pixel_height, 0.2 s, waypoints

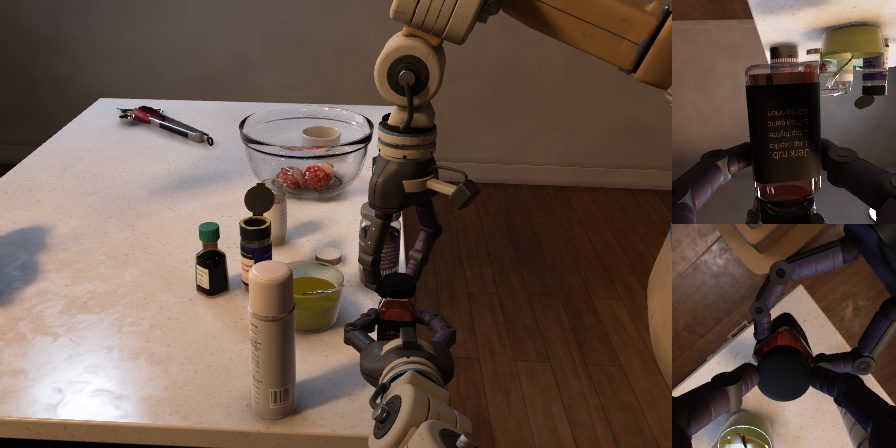R 75 404 711, 0 100 0, -71 0 -70, 31, tips 0 -24 145, 0 24 146. L 76 454 707, 0 15 99, -100 0 0, 35, tips 0 26 146, 0 -25 145. Camera 581, 1 43 90, 100 -1 0

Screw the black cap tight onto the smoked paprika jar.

R398277176500497500485t500531486i500455474 L397317127500500500485t500466483i500544479
